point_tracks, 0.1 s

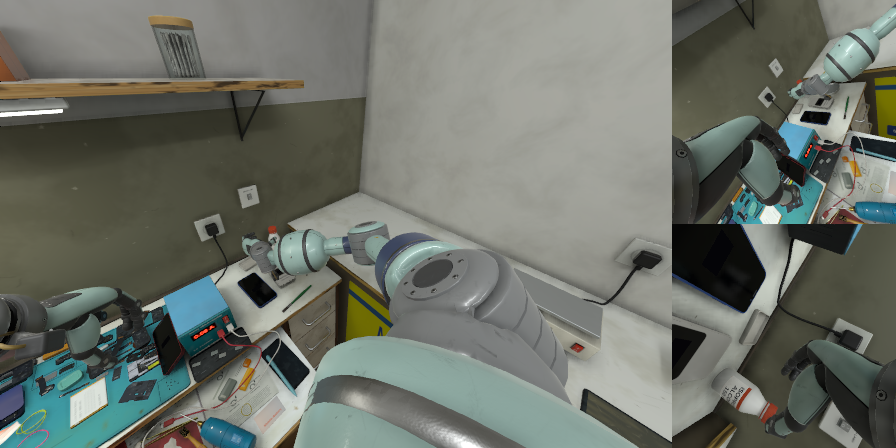R -276 62 859, 16 -32 93, -98 8 20, 64, tips 15 7 125, 21 86 126, 4 86 125, -13 87 122. L -341 185 356, -2 83 56, 18 55 -82, 45, tips 15 -17 124, 24 -76 125, 6 -77 125, -10 -40 66. Camera 655, 1 -83 -56
0: (246.5, 253.1, 0.747)
1: (273.2, 238.4, 0.850)
2: (253.1, 239.7, 0.867)
3: (0.015, 0.007, 0.125)
4: (0.021, 0.086, 0.126)
5: (0.004, 0.086, 0.125)
6: (-0.013, 0.087, 0.122)
10: (72.1, 289.1, 0.289)
11: (106.7, 361.0, 0.329)
12: (131.5, 321.0, 0.382)
13: (0.015, -0.017, 0.124)
14: (0.024, -0.076, 0.125)
15: (0.006, -0.077, 0.125)
16: (-0.010, -0.040, 0.066)

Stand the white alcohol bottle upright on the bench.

0: (245.7, 252.6, 0.742)
1: (272.7, 237.9, 0.845)
2: (252.5, 239.2, 0.862)
3: (0.015, 0.006, 0.125)
4: (0.021, 0.087, 0.126)
10: (72.3, 289.1, 0.289)
11: (106.9, 360.8, 0.329)
12: (131.5, 321.1, 0.382)
